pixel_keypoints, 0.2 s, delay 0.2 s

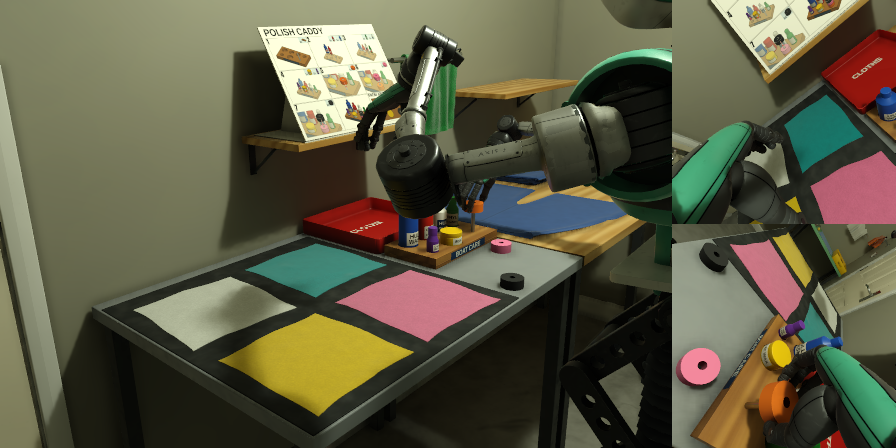R 368 -51 1629, -16 87 46, -68 24 -69, 45, tips 15 15 124, 21 75 125, 4 75 126, -13 69 122, -28 71 109. L 114 -155 1227, 3 95 31, 74 18 -65, 96, tips 15 12 123, 21 -106 124, 4 -106 125, -12 -107 122, -28 -104 102. Base. Camera 1365, -3 -95 -30

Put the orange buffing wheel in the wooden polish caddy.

R649418503642475499632481506t501512498i500493499m500495499r500500500l500500500 L555293500 B500500500
